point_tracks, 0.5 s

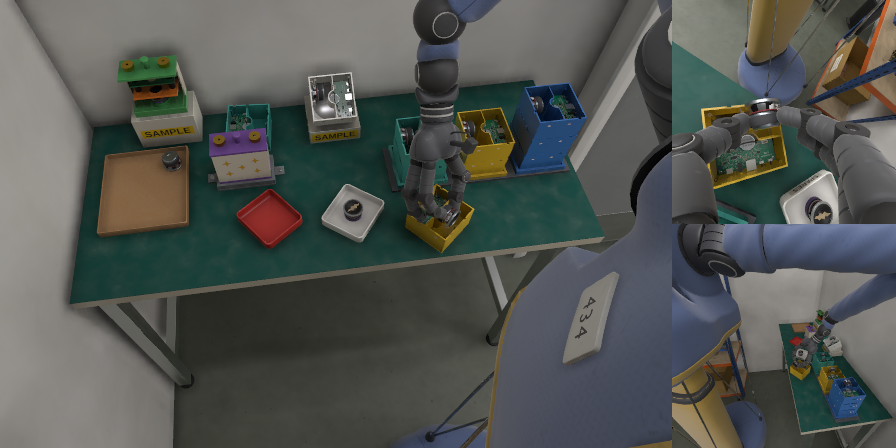R 197 -26 1041, 7 92 38, -79 28 -54, 41, tips 0 -50 176, 15 1 170, -15 27 178. Base. Camera 980, -1 -52 -85
0: (435.7, 150.1, 0.995)
1: (446.2, 205.6, 1.057)
2: (424.5, 214.2, 1.024)
3: (0.000, -0.050, 0.176)
4: (0.015, 0.001, 0.170)
5: (-0.015, 0.027, 0.178)
base: (0.000, 0.000, 0.000)

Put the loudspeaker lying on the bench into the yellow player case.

0: (435.5, 152.2, 1.000)
1: (443.5, 208.4, 1.058)
2: (427.0, 214.9, 1.033)
3: (0.000, -0.042, 0.176)
4: (0.015, -0.008, 0.165)
